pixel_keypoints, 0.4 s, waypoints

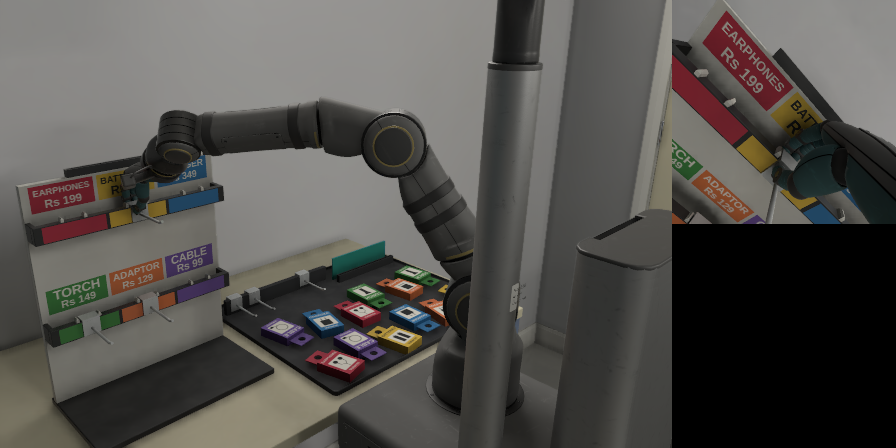R -337 -22 1068, -17 83 53, -63 -50 59, 16, tips 15 44 100, 18 73 106, 3 74 105. Base. Camera 682, 0 -94 -34

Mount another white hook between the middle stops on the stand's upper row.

R304386500311492494296468505t503486505i500506500m500506500 B500500500
